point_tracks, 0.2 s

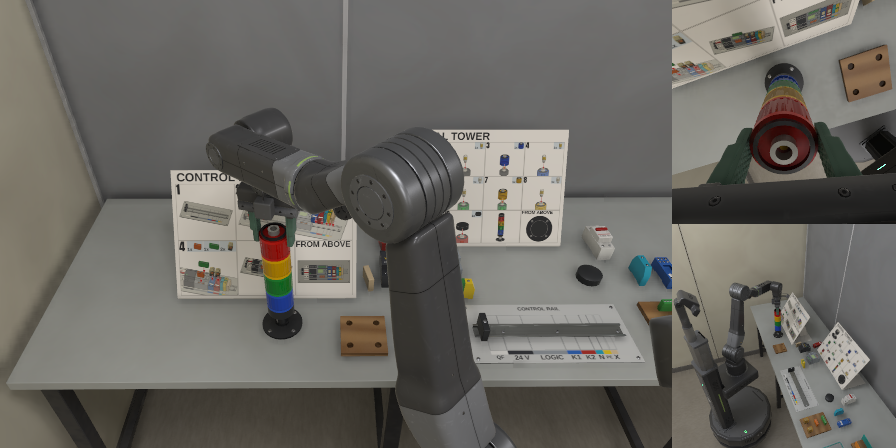R -119 24 996, -1 77 64, 97 15 -17, 57. Base. Camera 918, 0 -77 -64
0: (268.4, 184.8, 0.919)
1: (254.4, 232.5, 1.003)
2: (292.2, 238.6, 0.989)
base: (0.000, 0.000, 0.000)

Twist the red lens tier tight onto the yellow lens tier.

0: (268.5, 184.7, 0.919)
1: (251.4, 231.9, 1.004)
2: (295.6, 239.0, 0.988)
